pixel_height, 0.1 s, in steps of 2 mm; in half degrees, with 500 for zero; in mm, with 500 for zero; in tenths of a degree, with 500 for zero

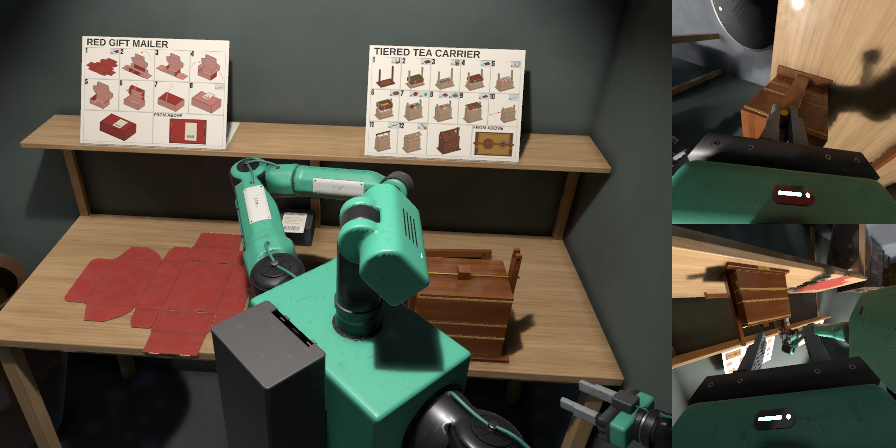R 473 881 747, -61 28 74, -77 2 -64, 55. L 183 870 1123, 16 95 -28, 7 27 96, 12. Base. Camera 1868, 1 55 84, 100 -1 0

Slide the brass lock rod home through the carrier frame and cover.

R576395493500500500500 L406269499500500499518 B500500500
